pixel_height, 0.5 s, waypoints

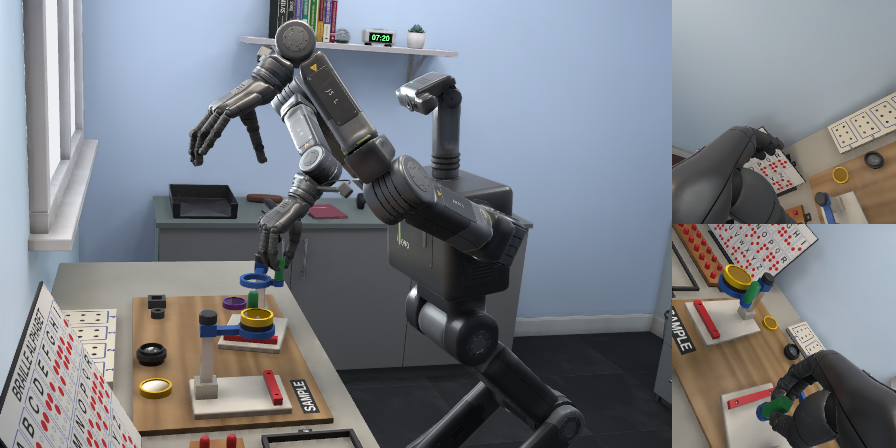R -82 479 1488, -2 100 1, -74 -1 -67, 10, tips 15 34 124, 23 61 125, 6 59 126, -10 43 56, -22 42 51. L -167 225 1274, 0 100 0, 91 0 42, 96, tips 15 12 123, 21 -106 124, 4 -106 125, -13 -107 122, -28 -104 102. Base. Camera 669, 2 25 97, 100 -7 0

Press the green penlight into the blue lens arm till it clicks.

R279262190500499498490t502522491i498489496m499487493r500500500l500500501 L228156443500500500500 B499500500
